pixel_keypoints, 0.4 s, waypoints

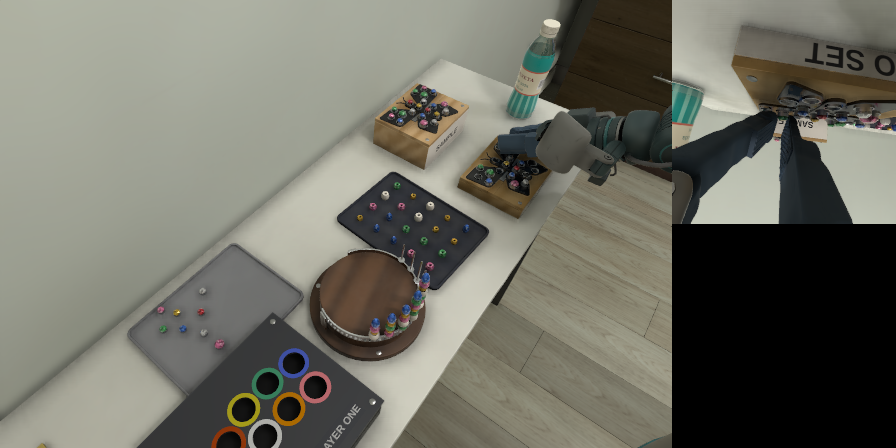R 291 -137 770, -67 -10 73, -67 49 -55, 11. Base. Camera 565, 0 -63 -78

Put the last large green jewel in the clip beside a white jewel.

R745372500673372498666380502 B500500500
